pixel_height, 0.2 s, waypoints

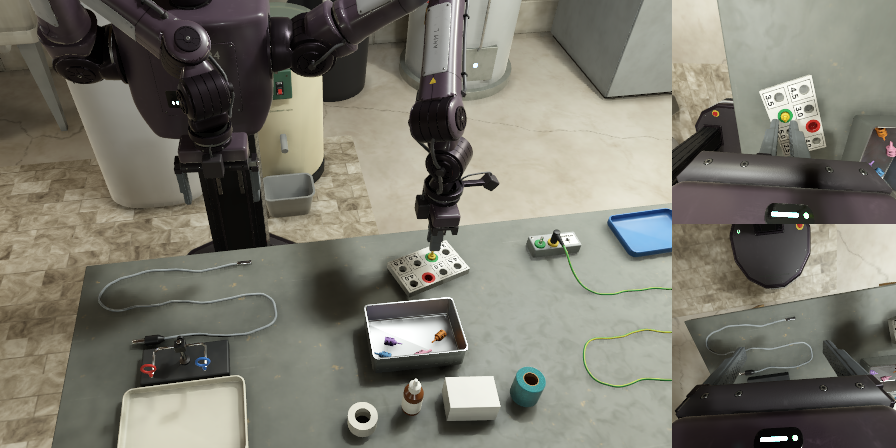R -202 720 784, 0 100 0, 100 0 7, 110. L 194 854 797, -1 100 0, 7 0 -100, 14. Camera 917, 0 71 70, 100 0 0

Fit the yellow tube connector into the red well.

R221194196 L433245049
